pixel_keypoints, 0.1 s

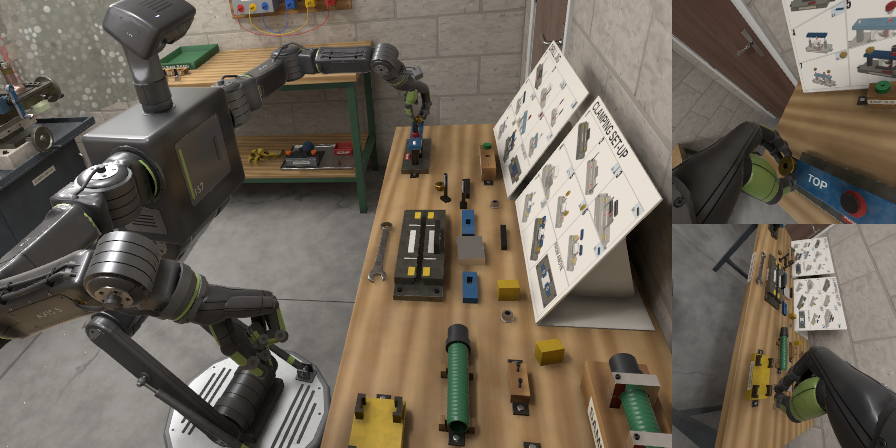R -90 179 670, 37 90 23, 68 -43 59, 0, tips 14 37 123, 19 48 125, 6 44 68, -10 41 60, -22 40 55. L 240 -316 1543, 11 83 54, -76 42 -49, 22, tips 15 -29 123, 24 -65 124, 5 -66 124, -10 -41 61, -21 -40 55. Base. Camera 703, -12 -83 -54

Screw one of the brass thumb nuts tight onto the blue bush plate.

R390583501t501503499i500502500m500500500r500500500l501500501 L579278501575339506584338496t502480494i499508498m500509497r500500498l500500498
